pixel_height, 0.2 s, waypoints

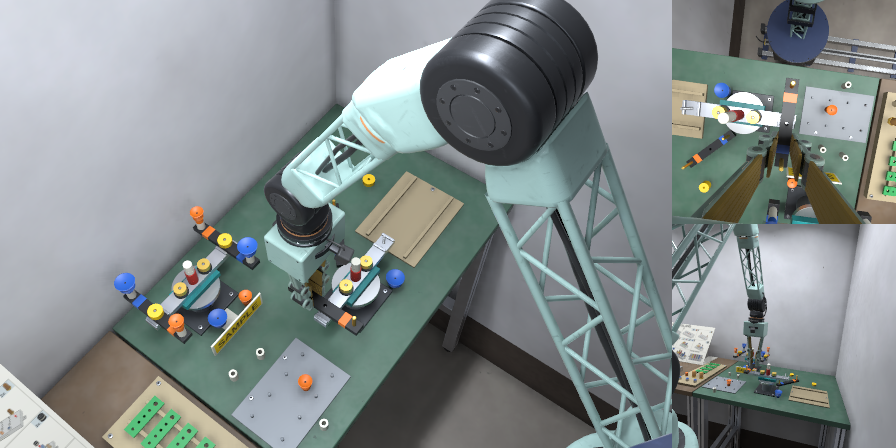R -65 1169 611, 0 100 0, -60 0 -80, 23. Base. Camera 1312, -1 84 55, 100 1 0

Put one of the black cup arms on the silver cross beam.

R310293138500500500489 B500500500
